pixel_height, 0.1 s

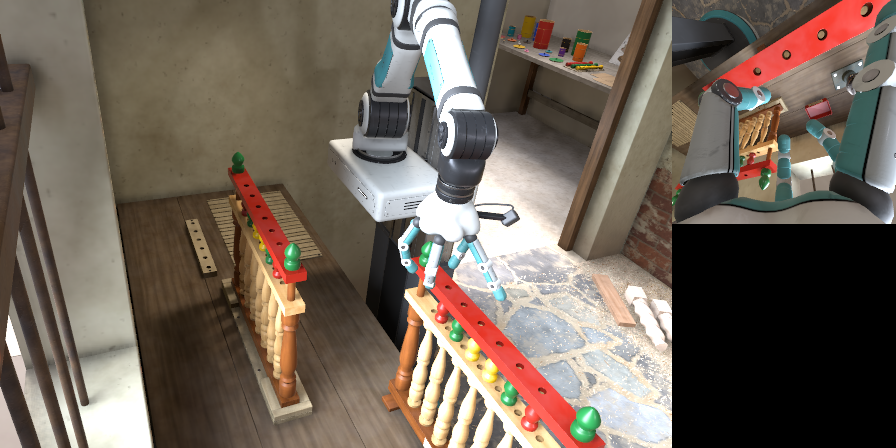R 215 544 762, 0 100 5, -85 3 -52, 62, tips 0 -39 146, 113 -37 129, 23 31 147, -23 32 147, -111 -36 131. Base. Camera 1004, 4 52 85, 100 -7 0

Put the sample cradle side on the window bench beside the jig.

R458288446498507500501t500500500i500500500m500500500r500500500l498499498 B500500500
